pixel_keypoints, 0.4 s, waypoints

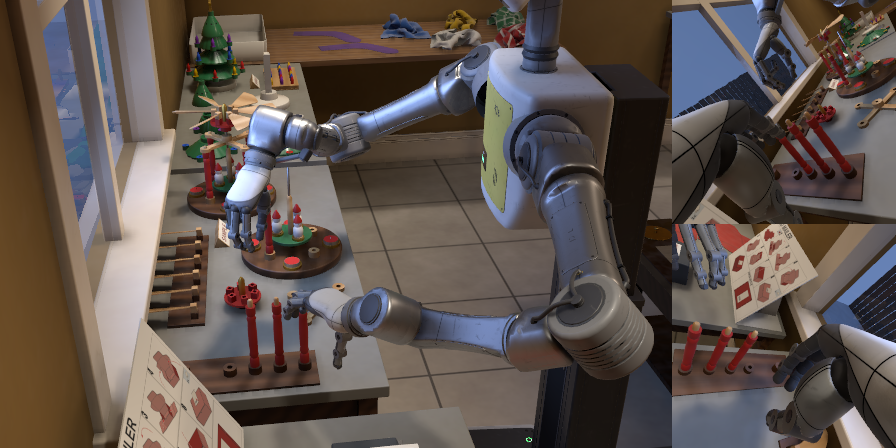R -167 32 1627, 2 88 47, -50 42 -76, 30, tips 15 27 134, 26 74 136, 7 74 135, -11 44 71. L -28 198 1434, -27 66 70, 61 68 -41, 104, tips 9 10 133, 25 -112 135, 6 -113 135, -11 -113 131. Base. Camera 1015, -2 -89 -47

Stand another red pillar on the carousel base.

R409518432421594432404608437t500500500i500499500m500500500r500500500 L501603500
